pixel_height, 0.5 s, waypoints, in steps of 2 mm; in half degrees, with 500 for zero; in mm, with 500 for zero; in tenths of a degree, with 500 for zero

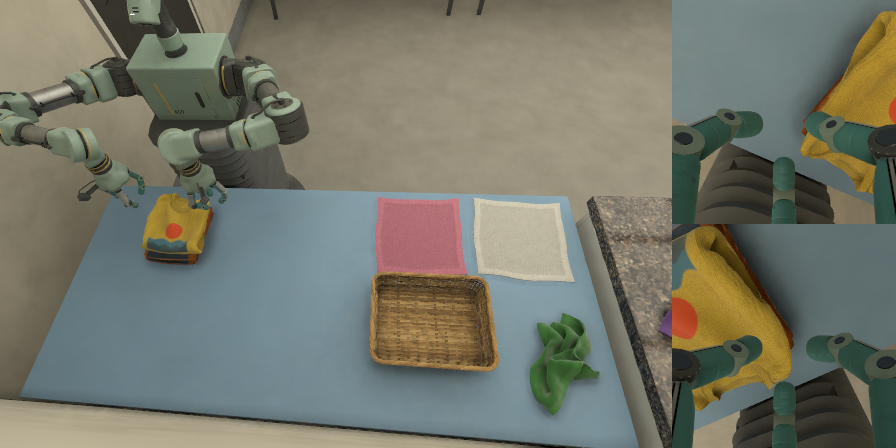R -688 875 618, 0 100 0, -43 0 90, 38, tips 0 -27 146, 23 14 146, -23 14 146. L -435 874 599, 0 100 1, -57 0 -82, 37, tips 0 27 146, 23 -13 146, -23 -13 147. Base. Camera 1835, -6 87 49, 100 7 0

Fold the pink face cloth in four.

R132196480500500500499t500500500i500500500m500500500 L211199480500500500499t500500500i500499500m499499500 B500549500
